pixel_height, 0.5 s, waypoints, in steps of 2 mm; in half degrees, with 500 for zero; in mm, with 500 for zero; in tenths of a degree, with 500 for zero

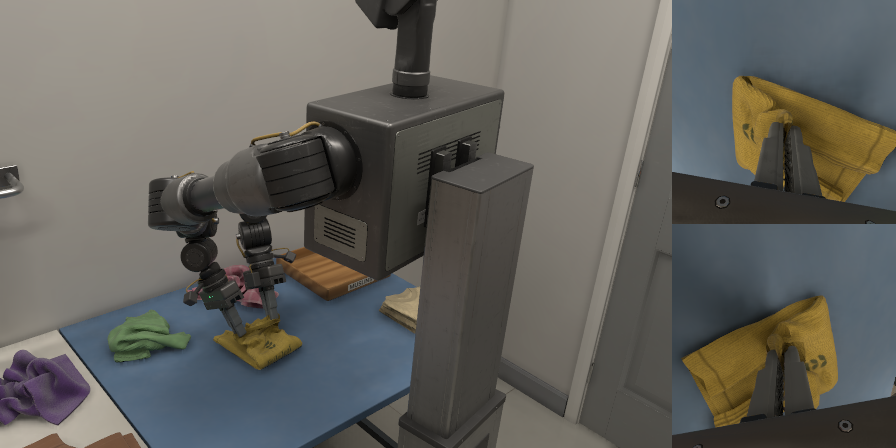R -126 893 1399, 24 86 -44, 65 -48 -58, 4. L -198 893 1325, 46 86 -23, -60 49 64, 4. Base. Camera 1755, 2 41 91, 100 -4 0

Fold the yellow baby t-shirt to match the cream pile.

R270314429500500499496 L237331429500500501498 B500500499
